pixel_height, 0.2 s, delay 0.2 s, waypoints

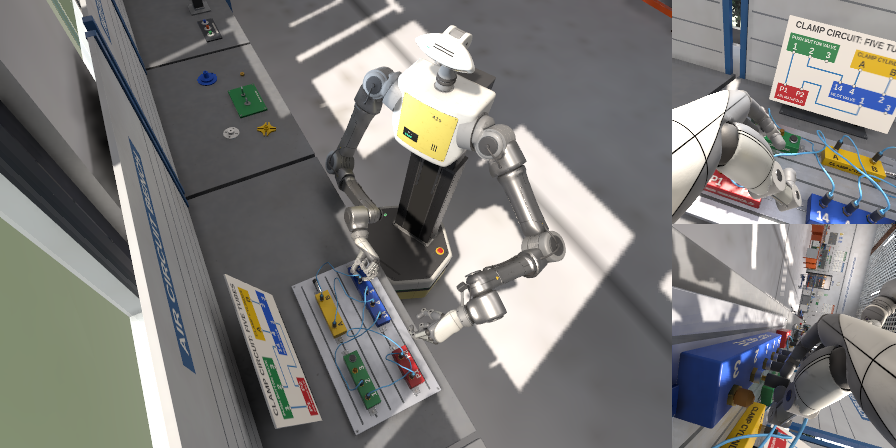R 92 1320 614, -41 49 -77, 87 -5 -49, 5, tips 17 35 121, 19 63 123, 7 49 67, -11 47 60. L 246 1189 407, -58 70 41, 58 0 82, 15, tips 16 -29 122, 18 -72 123, 7 -47 80, -11 -44 71. Base. Camera 1406, 0 84 54, 100 0 0

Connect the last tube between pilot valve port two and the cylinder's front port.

R359276104504500503505t500496500i499506500m500499505r500498505 L413321218500499500500t500500500i500499500m500500500r500500500 B500500500
